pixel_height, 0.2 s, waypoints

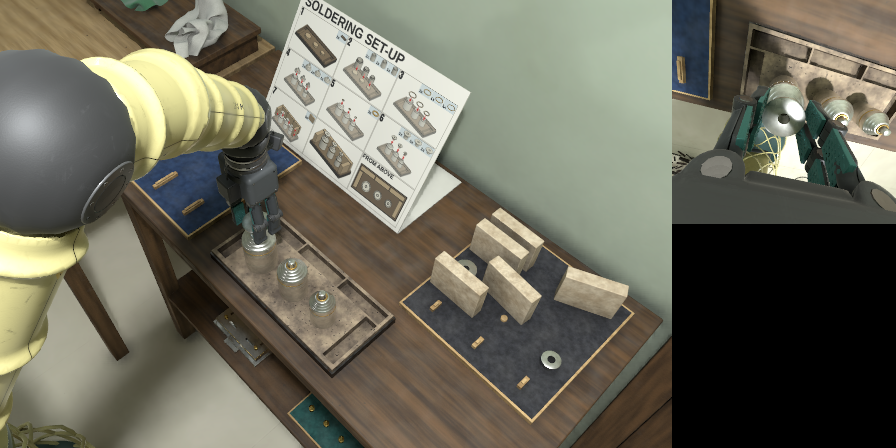R -130 833 646, 0 100 0, 67 0 -74, 44. Camera 977, 0 79 61, 100 0 0

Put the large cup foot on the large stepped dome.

R255219143500500500498
